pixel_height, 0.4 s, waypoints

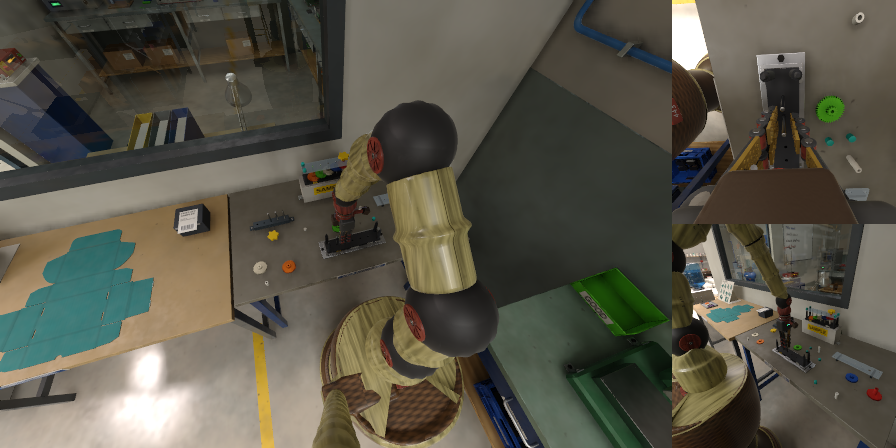R 33 822 459, 1 100 0, -27 1 96, 20. Base. Camera 891, 0 84 54, 100 0 0

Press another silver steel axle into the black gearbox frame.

R341229124 B500500500
